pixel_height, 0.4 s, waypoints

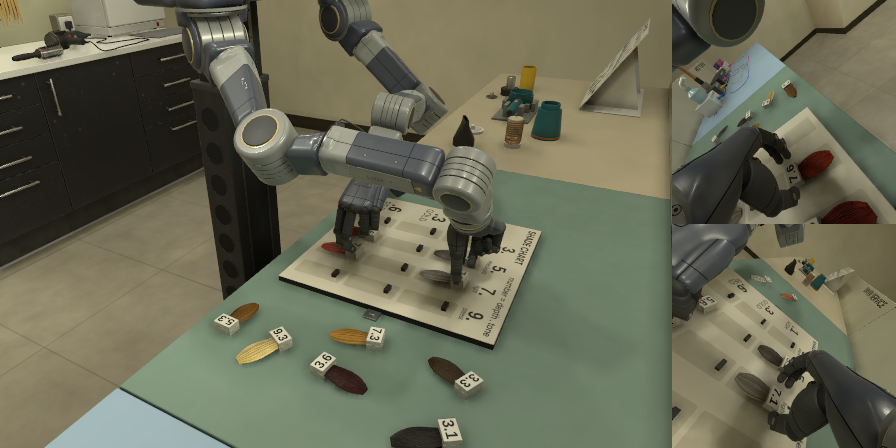R 203 476 717, 0 100 0, 47 -1 88, 40, tips 15 19 124, 24 74 125, 7 74 125, -10 41 60, -22 40 55. L 28 475 818, -1 100 0, 49 0 87, 39, tips 15 -20 124, 24 -73 125, 7 -74 125, -10 -41 60, -22 -40 54. Base. Camera 524, -1 48 88, 100 2 0

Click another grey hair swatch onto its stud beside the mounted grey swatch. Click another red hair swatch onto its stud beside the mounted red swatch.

R454278038500499500501t500501500i500500500m500501500r500499503l500500503 L359237038500499499501t500500500i499499500m500499500r500500503l501501503 B500500500
